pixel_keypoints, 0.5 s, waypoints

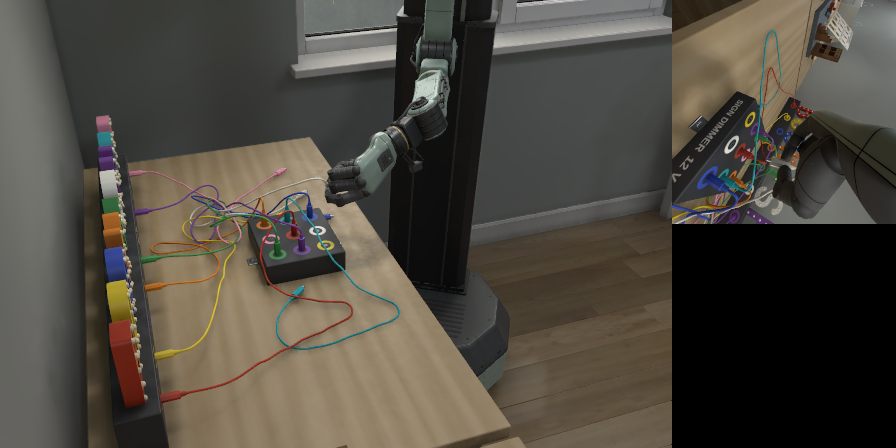R -25 -74 1398, -92 24 32, -11 61 -78, 0, tips 21 43 128, 26 68 130, 8 54 76, -14 52 67. Base. Camera 840, -1 -85 -53

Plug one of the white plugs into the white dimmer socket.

R532471522479475520476482520t503518491i502483490m500500500r500500500 B500500500
